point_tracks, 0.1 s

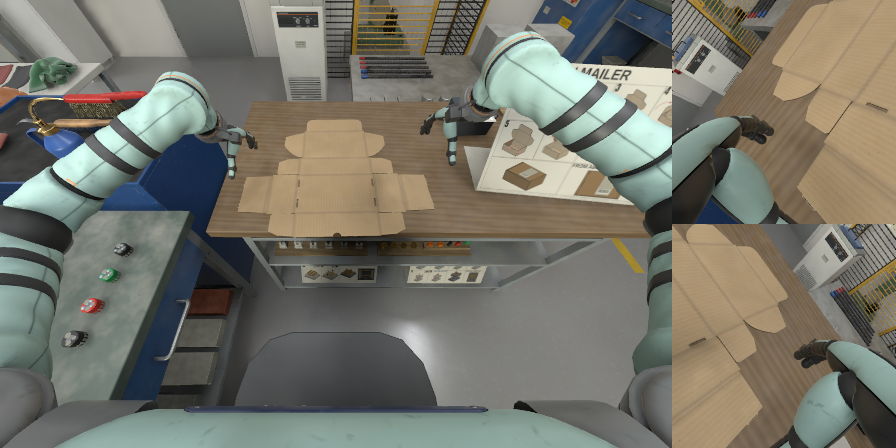R 229 -172 511, 2 65 76, -19 -74 64, 81, tips 13 -26 94, 18 105 94, 3 106 95. L -230 -154 564, -2 65 76, -16 75 -64, 81, tips 13 26 94, 18 -105 94, 3 -106 95. Base. Head 0 50. Camera 1353, 0 -53 -85
0: (455.4, 89.7, 0.420)
1: (446.4, 160.0, 0.479)
2: (425.2, 136.6, 0.544)
3: (0.013, -0.026, 0.094)
4: (0.018, 0.105, 0.094)
5: (0.003, 0.106, 0.095)
10: (227.2, 113.0, 0.472)
11: (234.6, 173.9, 0.531)
12: (251.4, 150.9, 0.596)
13: (0.013, 0.026, 0.094)
14: (0.018, -0.105, 0.094)
15: (0.003, -0.106, 0.095)
base: (0.000, 0.000, 0.000)
head: (0.000, 0.880)

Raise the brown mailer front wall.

0: (446.0, 103.8, 0.455)
1: (438.5, 167.7, 0.514)
2: (419.6, 144.7, 0.578)
3: (0.013, -0.013, 0.101)
4: (0.018, 0.097, 0.098)
5: (0.003, 0.102, 0.096)
10: (229.9, 117.5, 0.485)
11: (236.9, 176.5, 0.544)
12: (253.1, 153.6, 0.608)
13: (0.013, 0.023, 0.096)
14: (0.018, -0.102, 0.096)
15: (0.003, -0.104, 0.096)
